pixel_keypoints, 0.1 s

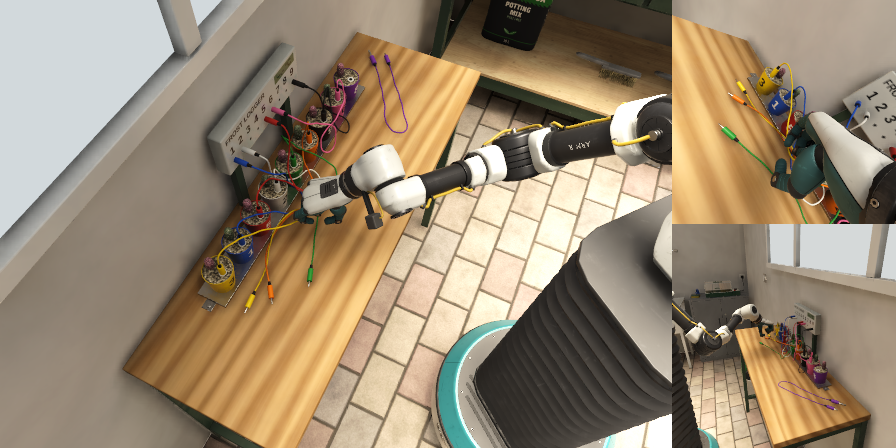R -37 -4 1128, -9 45 89, -99 2 -11, 10, tips 18 29 107, 17 65 108, 7 43 74, -10 40 66, -21 39 59. Base. Camera 1064, -1 -51 -86

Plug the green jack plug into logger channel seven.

R481464522487519506473518508t500499500i500500500m500500500r500500500l500500500 B500500500
